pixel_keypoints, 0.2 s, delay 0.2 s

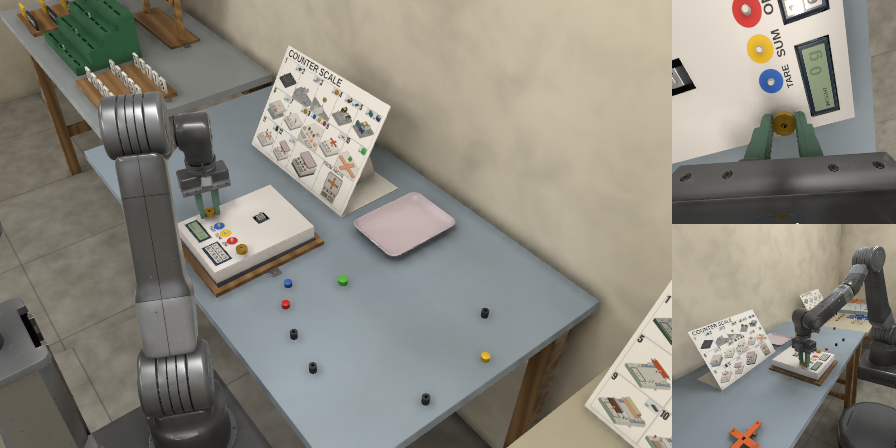R -301 -31 1537, 1 76 65, -92 27 -29, 24. Base. Camera 1050, -1 -76 -65

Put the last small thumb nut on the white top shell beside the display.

R366418500385474501361482499 B500500500
